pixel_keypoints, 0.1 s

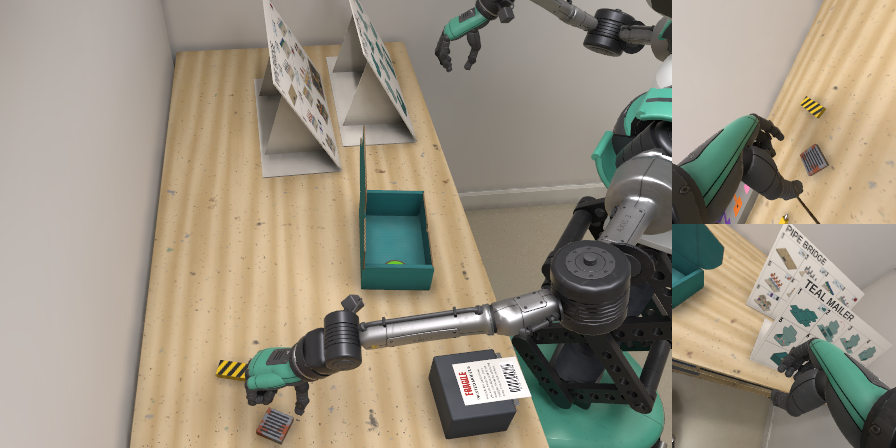R 289 -376 1441, 9 68 72, -99 -1 14, 28, tips 15 25 124, 21 68 125, 4 68 125, -13 69 122, -28 71 110. L -97 278 973, -7 81 58, 93 27 -25, 47, tips 15 -5 124, 15 -89 126, 6 -44 74, -10 -40 66, -22 -39 60. Base. Camera 1001, 2 -68 -73

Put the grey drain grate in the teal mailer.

R623192500633261500609262500t500500500i500500500m500500500r500500500l500500500 L435698504454785503414762504t500500500i500500500m500500500r500500500l500500500 B500500500
